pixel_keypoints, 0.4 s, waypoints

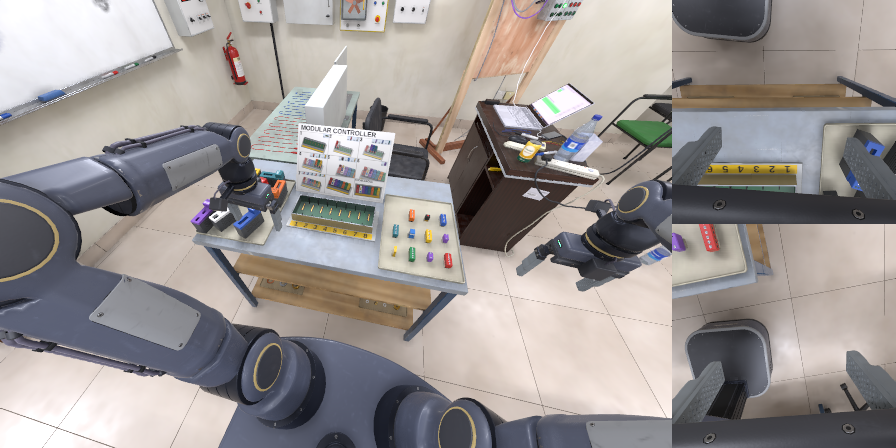R 482 119 500, 0 64 77, 95 23 -19, 110. L -207 -9 593, 0 64 77, -95 -23 19, 110. Base. Head 18 50. Camera 735, 0 -64 -77

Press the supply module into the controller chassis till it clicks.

R761532502680565501746589501 L407441503400485502444502502 B572584520
